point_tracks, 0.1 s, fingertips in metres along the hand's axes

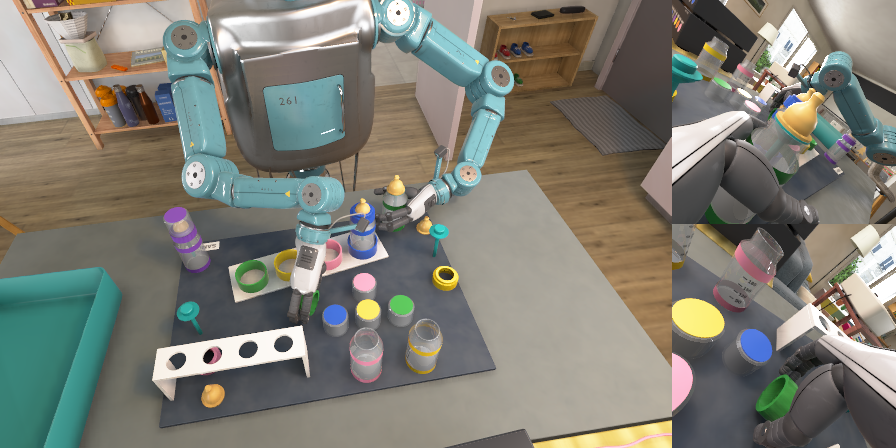R -53 154 821, -4 68 73, -31 69 -65, 66, tips 15 6 124, 21 87 125, 4 87 125. L 96 -44 957, -96 0 28, 20 -72 67, 77, tips 16 0 124, 21 -93 125, 4 -93 125. Base. Camera 734, -5 -69 -72
0: (308.0, 263.5, 0.733)
1: (315.9, 283.0, 0.849)
2: (300.7, 317.7, 0.793)
3 thumb: (0.015, 0.006, 0.124)
4 index: (0.021, 0.087, 0.125)
5 middle: (0.004, 0.087, 0.125)
10: (428.3, 203.8, 0.923)
11: (378.5, 190.5, 0.990)
12: (373.0, 219.1, 0.925)
13 thumb: (0.016, 0.000, 0.124)
14 index: (0.021, -0.093, 0.125)
15 middle: (0.004, -0.093, 0.125)
base: (0.000, 0.000, 0.000)

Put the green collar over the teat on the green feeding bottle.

0: (298.7, 261.1, 0.737)
1: (315.7, 282.8, 0.849)
2: (300.2, 317.4, 0.793)
3 thumb: (0.015, 0.007, 0.124)
